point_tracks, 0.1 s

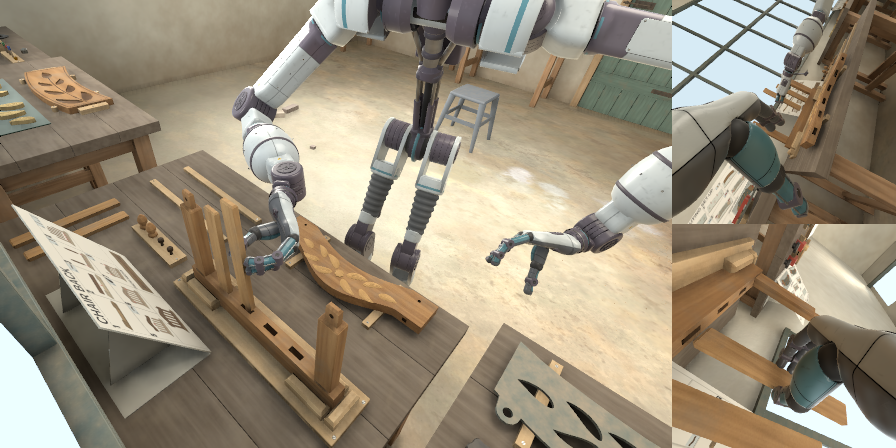R -181 67 722, -67 46 -58, 74 45 -50, 30, tips 22 32 153, 34 82 155, 9 83 154. L 452 128 920, -61 79 -1, 76 58 29, 119, tips 21 14 152, 33 -129 154, 9 -130 154. Base. Camera 1465, 7 -76 -65
0: (289.5, 228.3, 0.791)
1: (237.5, 250.3, 0.734)
2: (252.8, 262.6, 0.709)
3: (0.022, 0.032, 0.153)
4: (0.034, 0.082, 0.155)
5: (0.009, 0.083, 0.154)
10: (539.6, 235.6, 0.921)
11: (527.7, 287.2, 0.940)
12: (494.3, 257.7, 0.900)
13: (0.021, 0.014, 0.152)
14: (0.033, -0.129, 0.154)
15: (0.009, -0.130, 0.154)
base: (0.000, 0.000, 0.000)

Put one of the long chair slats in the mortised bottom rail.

0: (289.6, 228.8, 0.793)
1: (239.9, 252.4, 0.732)
2: (250.7, 261.3, 0.714)
3: (0.025, 0.057, 0.146)
4: (0.032, 0.068, 0.151)
5: (0.009, 0.073, 0.150)
10: (539.6, 235.7, 0.921)
11: (527.6, 287.2, 0.940)
12: (494.3, 257.7, 0.900)
13: (0.021, 0.013, 0.152)
14: (0.032, -0.130, 0.154)
15: (0.008, -0.130, 0.154)
